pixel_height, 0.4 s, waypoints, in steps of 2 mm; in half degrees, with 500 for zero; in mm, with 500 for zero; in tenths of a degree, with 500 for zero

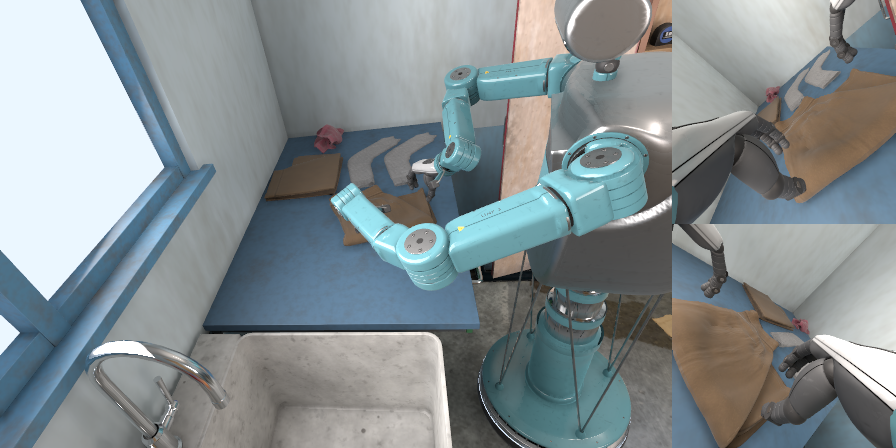R 137 679 980, -10 98 18, -52 -20 83, 51, tips 15 14 124, 21 80 125, 4 80 125. L -63 694 904, -3 98 22, 13 22 -97, 49, tips 15 -15 125, 21 -79 125, 4 -80 126. Base. Camera 1634, -11 61 79, 99 17 0

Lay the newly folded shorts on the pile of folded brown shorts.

R417210456501537502501t500500500i500500500m500500500 L356225455500502501501t500500500i500500500m500500500 B500500500
